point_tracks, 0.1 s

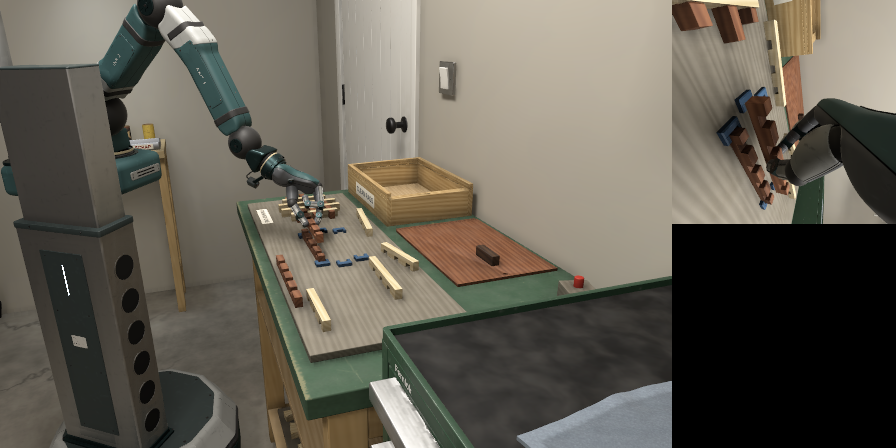R -55 -8 1210, 22 92 -33, 96 -16 22, 2, tips 15 34 124, 16 58 125, 7 44 66. Base. Camera 465, -4 -94 -34
0: (299.4, 171.7, 1.249)
1: (305.3, 220.2, 1.208)
2: (315.0, 218.7, 1.213)
3: (0.015, 0.034, 0.124)
4: (0.016, 0.058, 0.125)
5: (0.007, 0.044, 0.066)
base: (0.000, 0.000, 0.000)

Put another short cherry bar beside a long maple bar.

0: (318.7, 171.9, 1.240)
1: (326.0, 220.9, 1.199)
2: (334.7, 219.5, 1.204)
3: (0.016, 0.042, 0.121)
4: (0.017, 0.050, 0.122)
5: (0.007, 0.044, 0.064)
